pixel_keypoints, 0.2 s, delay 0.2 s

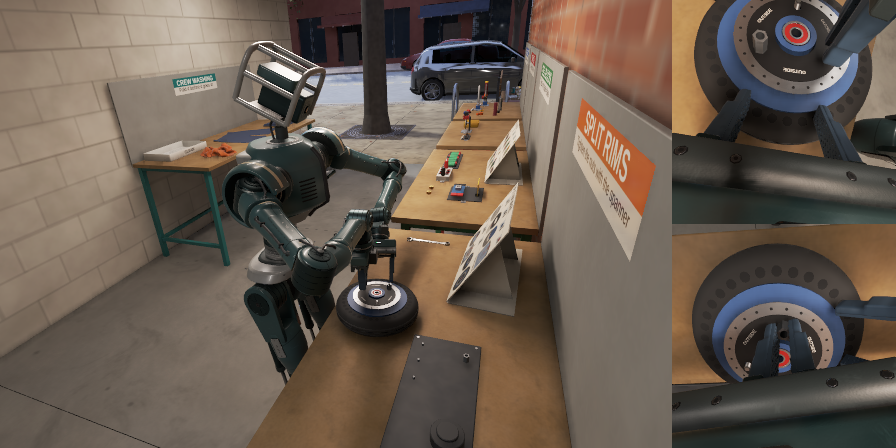R 81 178 1172, 7 90 42, 20 -43 88, 12. L 133 168 1240, -6 93 -36, -99 0 17, 70. Base. Camera 749, -8 -91 -41

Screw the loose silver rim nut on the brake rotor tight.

R524536500523590509530586491 L542526502527580504555581504 B500500500
